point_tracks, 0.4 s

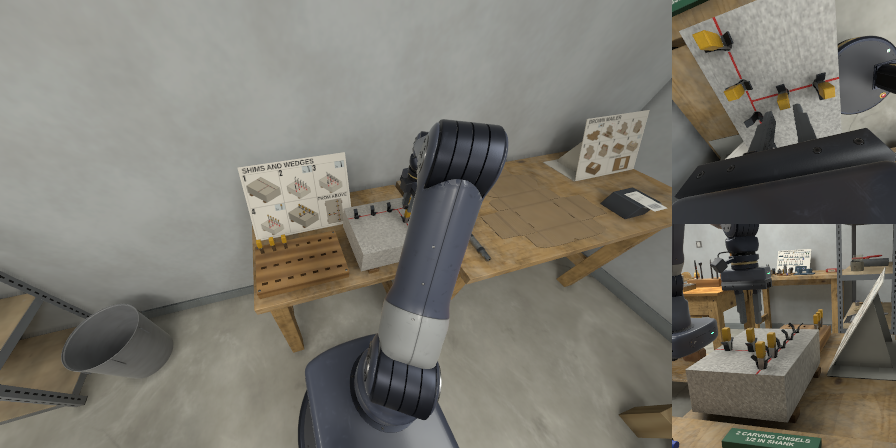R 253 -65 783, -1 67 74, 28 71 -64, 28. Base. Camera 699, 0 -68 -74
0: (416.8, 175.9, 0.694)
1: (404.0, 199.8, 0.799)
2: (410.8, 208.9, 0.768)
base: (0.000, 0.000, 0.000)

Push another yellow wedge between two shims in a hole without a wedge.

0: (380.6, 178.2, 0.683)
1: (370.5, 203.0, 0.784)
2: (380.1, 210.9, 0.758)
